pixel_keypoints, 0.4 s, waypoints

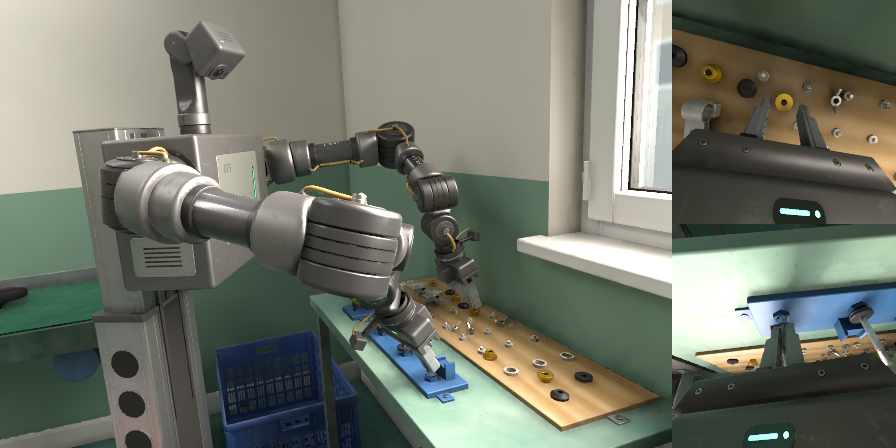R 172 255 848, 50 77 38, -46 -13 88, 7. L 327 185 1124, 42 86 28, 30 16 -94, 38. Base. Camera 455, -7 -98 -19

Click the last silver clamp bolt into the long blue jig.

R564645502596716505589709499 L615550500 B500500500
